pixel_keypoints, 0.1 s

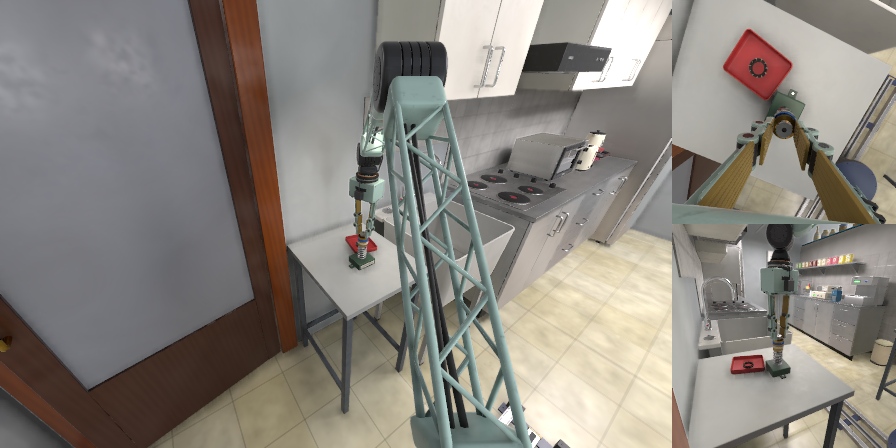R 122 29 1137, 0 86 51, 76 33 -56, 36. Camera 780, 0 -86 -51

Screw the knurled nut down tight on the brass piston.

R528472500523506496530511504
